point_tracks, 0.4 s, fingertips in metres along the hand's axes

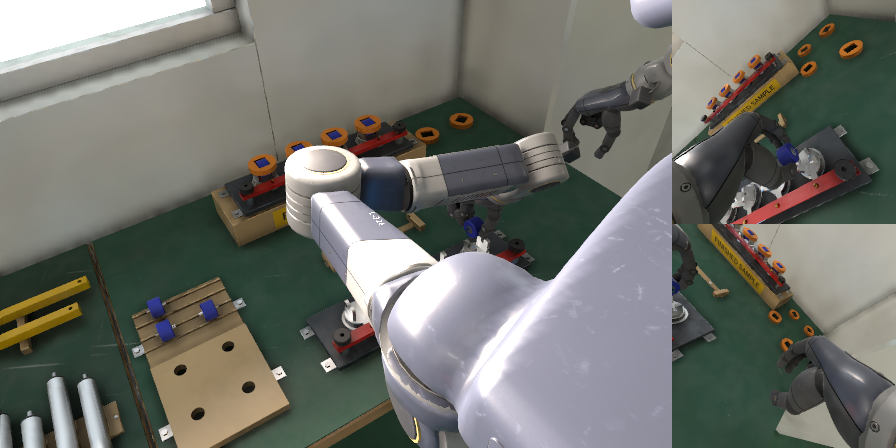R 467 -145 1000, 8 74 67, -70 -44 56, 34, tips 15 22 125, 24 71 126, 6 71 125, -10 40 66, -21 39 59. L 246 1 946, 8 74 67, 49 56 -67, 28, tips 15 -26 124, 23 -70 125, 6 -70 125, -10 -42 56, -22 -42 51. Base. Camera 760, -8 -73 -68
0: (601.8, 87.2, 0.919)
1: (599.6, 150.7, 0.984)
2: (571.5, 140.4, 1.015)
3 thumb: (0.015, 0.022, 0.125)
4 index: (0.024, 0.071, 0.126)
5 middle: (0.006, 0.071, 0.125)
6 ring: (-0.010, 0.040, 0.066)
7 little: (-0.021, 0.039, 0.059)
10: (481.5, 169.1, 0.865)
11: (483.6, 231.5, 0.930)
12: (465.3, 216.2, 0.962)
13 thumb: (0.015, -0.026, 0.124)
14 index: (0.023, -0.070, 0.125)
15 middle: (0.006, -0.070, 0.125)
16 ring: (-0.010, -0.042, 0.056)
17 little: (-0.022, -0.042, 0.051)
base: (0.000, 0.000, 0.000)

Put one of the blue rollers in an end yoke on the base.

0: (601.2, 87.1, 0.919)
1: (599.2, 150.7, 0.984)
2: (570.8, 140.3, 1.015)
10: (485.5, 172.7, 0.872)
11: (484.9, 232.0, 0.941)
12: (472.1, 221.3, 0.964)
13 thumb: (0.017, -0.048, 0.118)
14 index: (0.023, -0.058, 0.122)
15 middle: (0.005, -0.059, 0.121)
16 ring: (-0.010, -0.043, 0.056)
17 little: (-0.021, -0.042, 0.051)
